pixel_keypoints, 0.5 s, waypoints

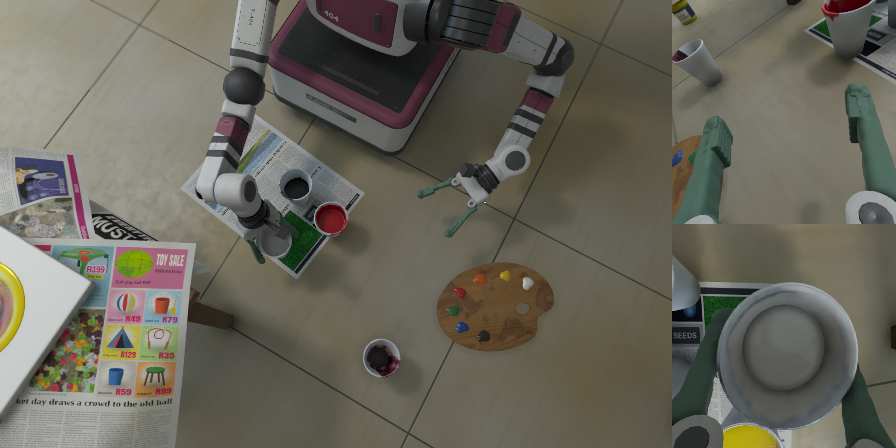R -140 47 1150, 27 54 80, -78 61 -15, 82. L 235 -25 1163, -78 58 24, -50 -81 31, 100. Camera 1245, -1 -26 -97

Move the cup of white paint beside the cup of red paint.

R425495531459518527428554528 L641437500584453500612513500
